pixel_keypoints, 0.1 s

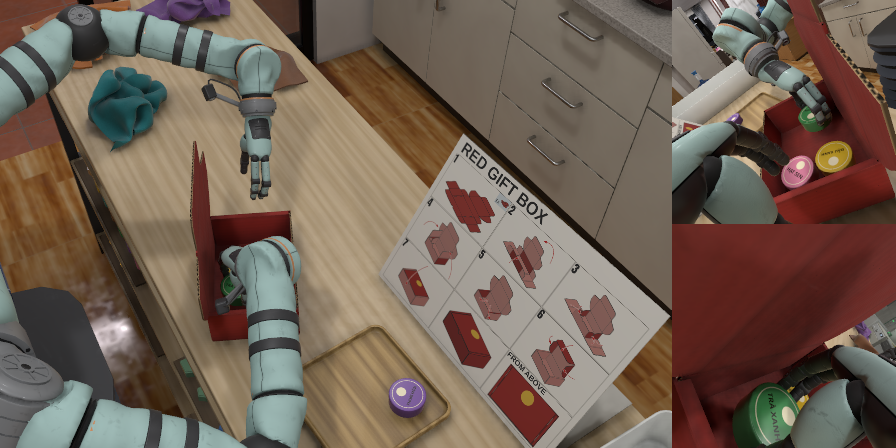R -165 103 1248, -6 61 79, -50 -71 51, 50, tips 13 8 105, 18 71 106, 3 71 105. L -152 -76 1324, -21 78 59, -37 -62 69, 62, tips 12 -2 104, 18 -76 105, 4 -76 105. Base. Camera 1897, 0 -68 -74

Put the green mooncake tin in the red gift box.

R398547519409625521395588515t501516498i499489499m500494499 L424348500407415500421455500t500499500i500500500m500500500 B500500500
